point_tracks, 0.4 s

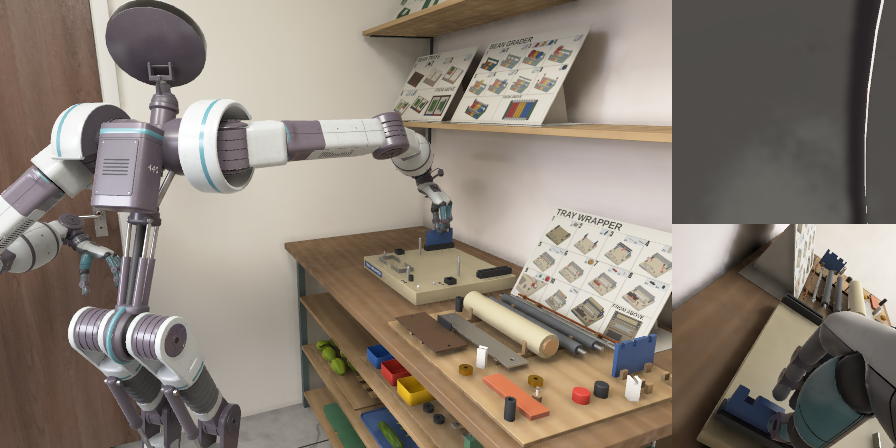R 389 10 1793, 5 97 23, 35 20 -91, 14, tips 21 41 153, 29 75 155, 6 75 154. L -760 203 1564, 19 96 -20, -98 21 7, 93, tips 21 -1 153, 30 -115 154, 6 -115 154. Base. Camera 1397, -2 -97 -24
0: (439.2, 194.1, 1.766)
1: (436.9, 224.9, 1.809)
2: (441.9, 226.7, 1.778)
3: (0.021, 0.041, 0.153)
4: (0.029, 0.075, 0.155)
5: (0.006, 0.075, 0.154)
10: (98.2, 249.5, 1.589)
11: (85.1, 288.7, 1.568)
12: (117.7, 281.9, 1.560)
13: (0.021, -0.001, 0.153)
14: (0.030, -0.115, 0.154)
15: (0.006, -0.115, 0.154)
base: (0.000, 0.000, 0.000)

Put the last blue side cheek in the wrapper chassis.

0: (445.7, 188.3, 1.716)
1: (442.4, 219.9, 1.764)
2: (449.2, 222.2, 1.723)
3: (0.021, 0.036, 0.153)
4: (0.030, 0.080, 0.154)
5: (0.006, 0.080, 0.154)
10: (98.1, 249.5, 1.589)
11: (85.0, 288.8, 1.568)
12: (117.7, 282.0, 1.560)
13: (0.022, -0.002, 0.153)
